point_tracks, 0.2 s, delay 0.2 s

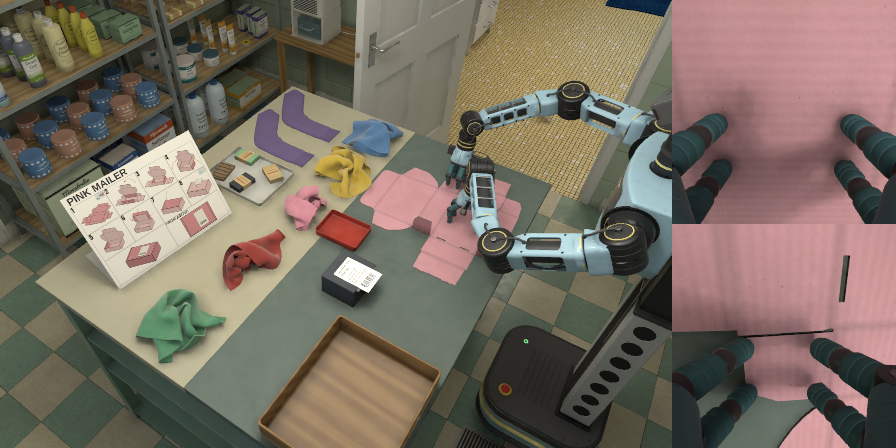R 418 -152 1812, -9 78 62, -51 50 -70, 37, tips 18 -28 132, 19 25 131, -19 25 131, -19 -28 131. L 420 -7 1682, -1 69 73, -85 -38 35, 76, tips 19 46 131, 19 -46 131, -19 -47 131, -19 46 131. Base. Camera 1233, 1 -69 -73
0: (463.3, 149.6, 1.737)
1: (457.6, 175.8, 1.832)
2: (452.0, 183.0, 1.792)
3: (0.018, -0.028, 0.132)
4: (0.019, 0.025, 0.131)
5: (-0.019, 0.025, 0.131)
6: (-0.019, -0.028, 0.131)
10: (472.0, 193.9, 1.595)
11: (450.7, 215.2, 1.699)
12: (478.6, 226.6, 1.665)
13: (0.019, 0.046, 0.131)
14: (0.019, -0.046, 0.131)
15: (-0.019, -0.047, 0.131)
16: (-0.019, 0.046, 0.131)
base: (0.000, 0.000, 0.000)

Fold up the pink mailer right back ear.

0: (463.7, 143.3, 1.708)
1: (457.6, 170.8, 1.800)
2: (452.4, 177.3, 1.763)
3: (0.018, -0.023, 0.131)
4: (0.019, 0.026, 0.131)
6: (-0.019, -0.023, 0.130)
10: (471.2, 196.2, 1.601)
11: (449.9, 217.2, 1.705)
12: (477.9, 228.6, 1.672)
